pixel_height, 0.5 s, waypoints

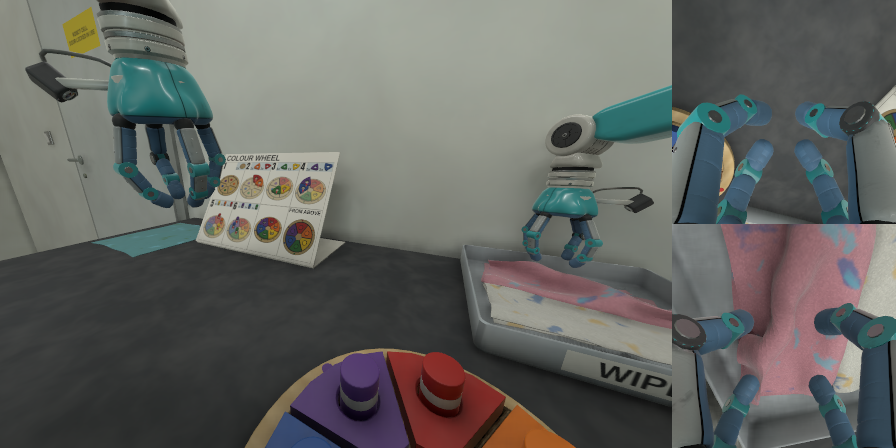R 415 171 399, -6 99 -10, -98 -7 -18, 58, tips 0 -36 123, 35 0 123, 0 36 123, -36 0 123. L -178 35 265, -4 99 16, -82 -12 55, 27, tips 0 20 123, 20 0 123, 0 -20 123, -20 0 123. Base. Camera 240, 0 27 96, 100 0 0

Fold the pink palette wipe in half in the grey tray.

R544253069500502500500t500500500i500500500m500500500r500500500 L184192205500500500499i500500500m500500500r500500500 B500500500
